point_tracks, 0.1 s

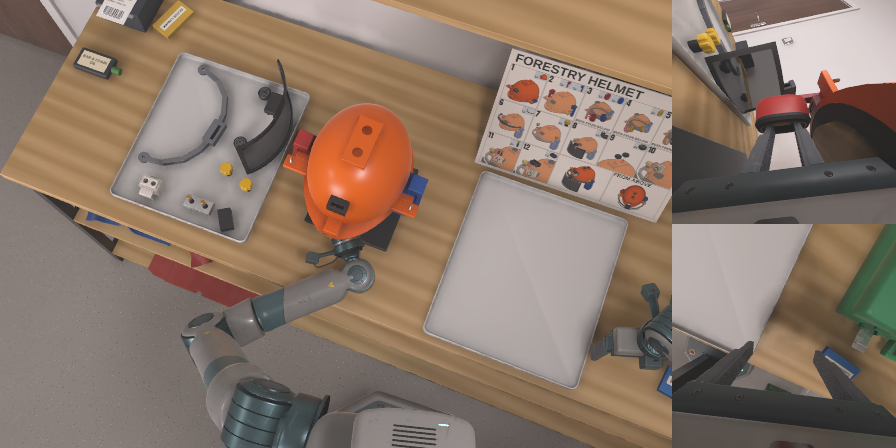R 577 261 1526, 5 32 95, 100 5 -7, 111. L -33 -131 1676, -31 -94 16, 10 -20 -97, 35. Base. Camera 1657, -6 -32 -95
0: (645.2, 344.5, 1.412)
1: (591.7, 352.6, 1.530)
2: (659.3, 356.7, 1.521)
10: (336.9, 214.5, 1.656)
11: (320.8, 159.5, 1.649)
12: (318.9, 166.5, 1.703)
base: (0.000, 0.000, 0.000)

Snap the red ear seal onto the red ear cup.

0: (644.6, 344.3, 1.412)
1: (591.2, 352.4, 1.530)
2: (658.8, 356.6, 1.520)
10: (337.7, 213.1, 1.657)
11: (321.1, 157.6, 1.644)
12: (318.9, 166.1, 1.708)
base: (0.000, 0.000, 0.001)
